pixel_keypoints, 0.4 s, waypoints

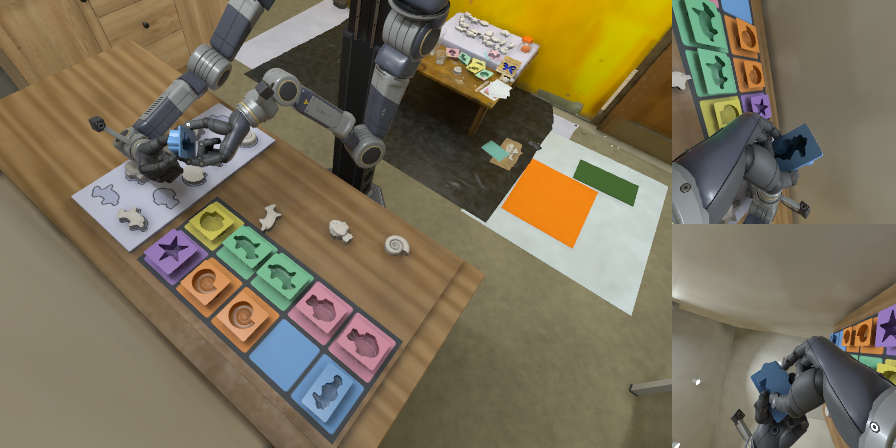R -325 -153 730, 85 -27 -45, 3 88 -47, 25, tips 15 19 124, 15 72 126, 7 45 63, -10 43 56, -22 42 51. L -309 -161 733, -98 8 -19, -6 -99 -14, 24, tips 15 -19 124, 15 -73 125, 7 -44 67, -10 -40 60, -21 -39 54. Base. Camera 783, 6 -53 -84

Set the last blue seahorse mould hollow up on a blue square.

R303415500341370504336403497t500493500i500508500m500498507r500499504l500498504 L409377501348369502349391499t501488499i501512498m500500497r500499498l500500498 B500499500
